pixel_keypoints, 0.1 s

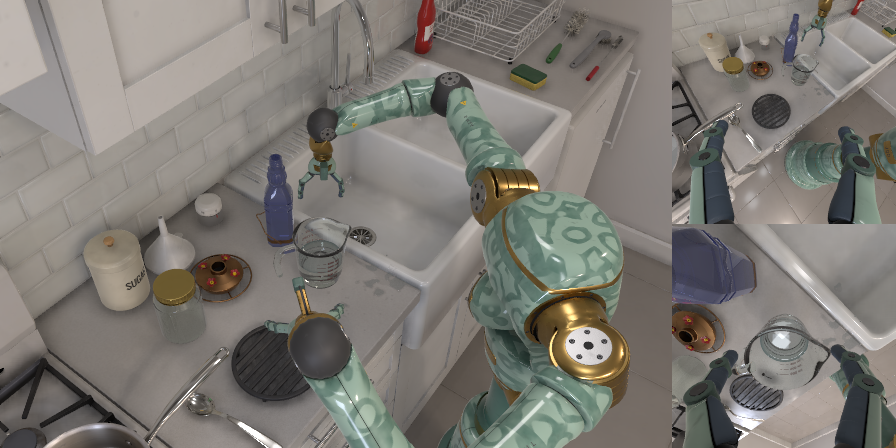R -32 -63 1416, -5 75 66, 99 -4 12, 74, tips 0 -43 96, 0 42 97. L -43 125 911, -14 -7 99, 97 -21 13, 83, tips 0 50 96, 0 -49 97. Camera 1128, 1 -72 -70

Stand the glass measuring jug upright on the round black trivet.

R483396507460468504504464504i500500500 L478666500504623500431649500
